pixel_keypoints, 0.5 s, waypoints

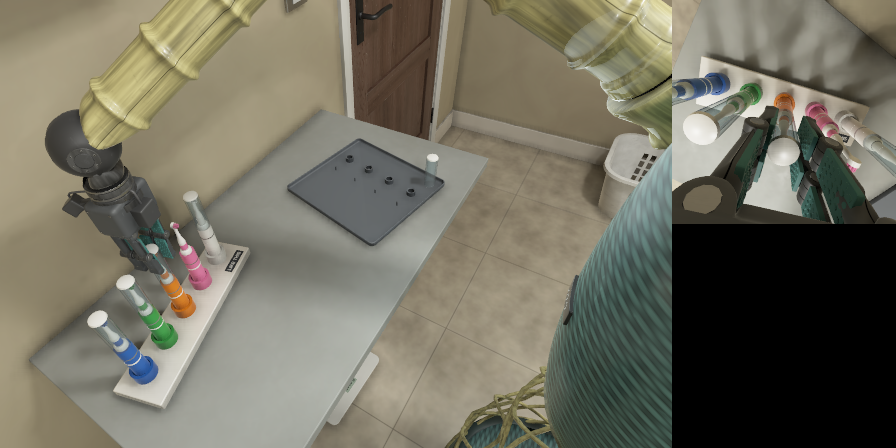R -312 54 719, 7 69 72, 28 -71 65, 24. Base. Camera 724, -7 -69 -72

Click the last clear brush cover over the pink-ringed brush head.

R287470501307566492327526508 B500500500
